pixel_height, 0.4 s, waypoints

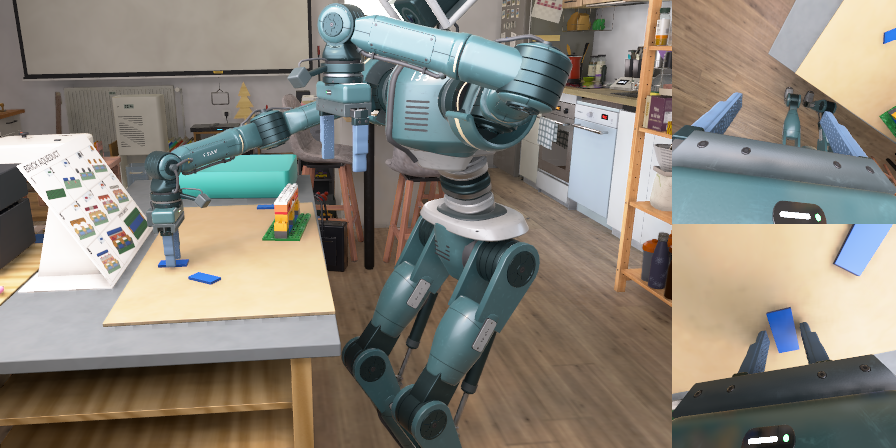R -374 462 1297, 1 100 -1, 6 -1 -100, 44. L 8 186 997, -1 100 0, -42 -1 91, 110. Base. Camera 487, 0 29 96, 100 2 0

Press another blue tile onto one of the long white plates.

R173260018501499500500 L342156302500500499500 B500500500
